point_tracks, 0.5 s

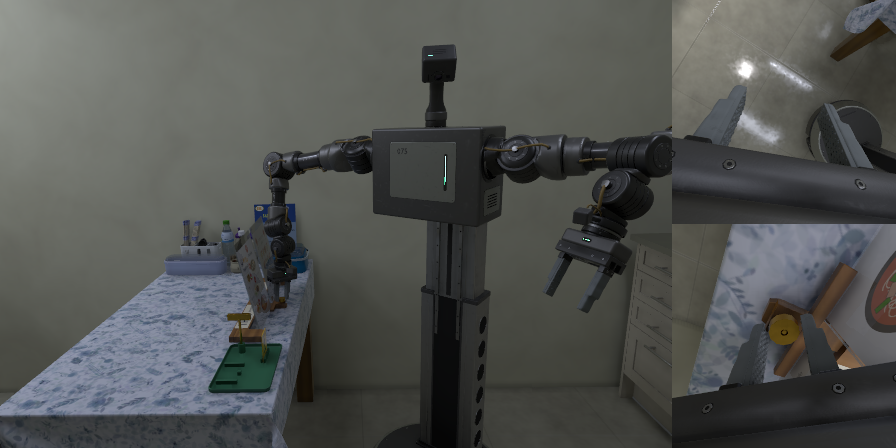R -213 288 1731, -5 97 23, -79 10 -60, 33. L 422 133 805, -46 89 5, -31 -21 93, 70. Base. Camera 705, -3 -97 -23
0: (281.5, 267.2, 1.704)
1: (286.5, 294.8, 1.747)
2: (274.9, 297.5, 1.715)
10: (597.6, 237.5, 0.800)
11: (547.2, 287.2, 0.847)
12: (586.4, 305.0, 0.764)
base: (0.000, 0.000, 0.000)

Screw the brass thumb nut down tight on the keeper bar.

0: (281.4, 267.2, 1.704)
1: (285.1, 297.1, 1.725)
2: (276.3, 295.2, 1.738)
10: (597.6, 237.4, 0.800)
11: (547.2, 287.1, 0.847)
12: (586.4, 305.0, 0.764)
